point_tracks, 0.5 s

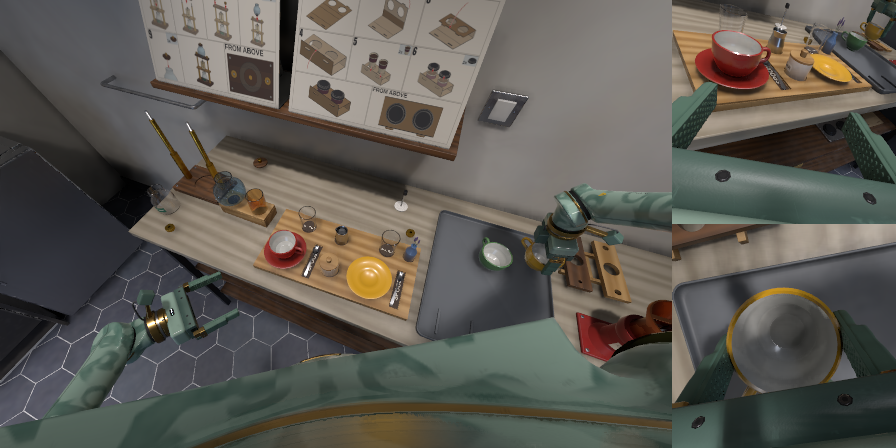R 569 88 697, 26 62 74, -32 78 -54, 83. L -269 170 618, 81 -35 47, 58 60 -55, 110. Base. Camera 725, 0 -57 -82
0: (561.6, 229.0, 0.607)
1: (541.9, 239.9, 0.724)
2: (546.4, 272.0, 0.669)
10: (168.0, 319.6, 0.561)
11: (233.2, 314.9, 0.582)
12: (214.9, 274.4, 0.654)
base: (0.000, 0.000, 0.000)

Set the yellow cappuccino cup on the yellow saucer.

0: (547.0, 214.1, 0.583)
1: (516.4, 223.1, 0.708)
2: (540.2, 252.5, 0.657)
10: (167.9, 319.7, 0.561)
11: (233.1, 314.9, 0.582)
12: (214.8, 274.5, 0.654)
